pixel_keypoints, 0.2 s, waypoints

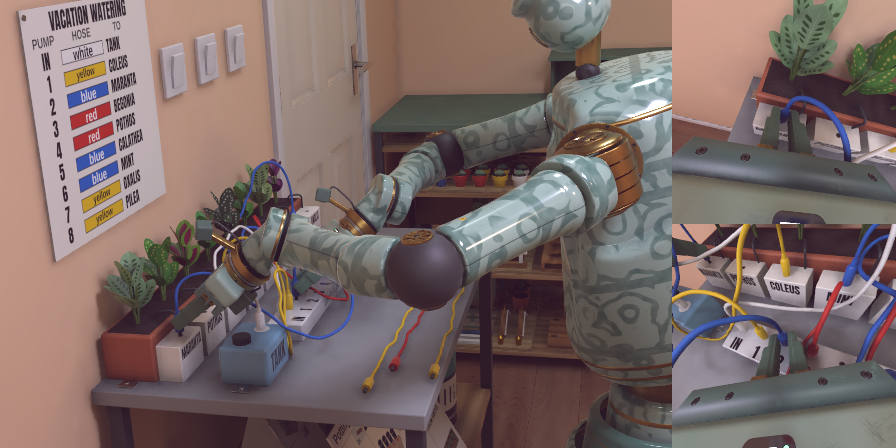R -61 102 1652, -72 69 -3, -30 -27 92, 12. L -229 141 1455, -73 58 35, 21 -30 93, 12. Base. Camera 632, -6 -96 -29

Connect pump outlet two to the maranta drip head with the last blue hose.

R514521501466597505462592498 L404579502350643498346651506 B500500500
